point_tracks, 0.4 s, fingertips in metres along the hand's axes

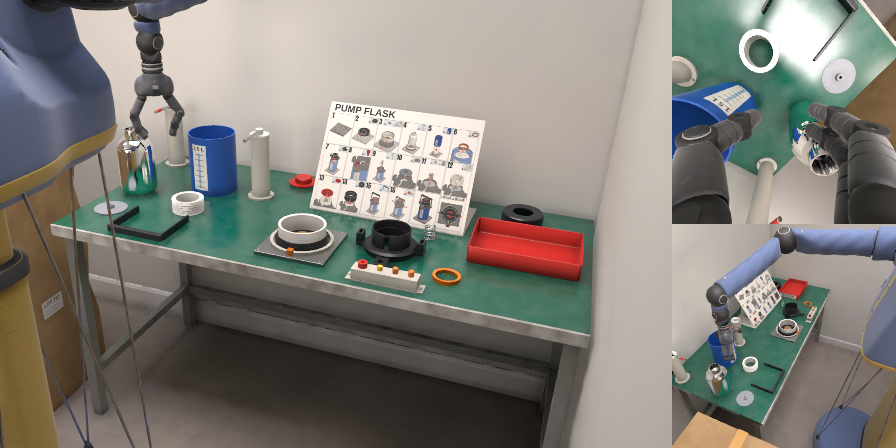R -537 -282 2006, -2 90 43, -97 9 -23, 60, tips 0 -42 176, 15 41 178, -15 41 178. Base. Camera 846, 2 -90 -43
0: (153.6, 90.2, 1.954)
1: (171.0, 128.8, 2.015)
2: (143.5, 130.2, 1.996)
3 thumb: (0.000, -0.042, 0.176)
4 index: (0.015, 0.041, 0.178)
5 middle: (-0.015, 0.041, 0.178)
base: (0.000, 0.000, 0.000)

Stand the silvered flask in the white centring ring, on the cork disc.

0: (132.0, 79.3, 1.990)
1: (149.7, 117.4, 2.052)
2: (122.5, 118.8, 2.033)
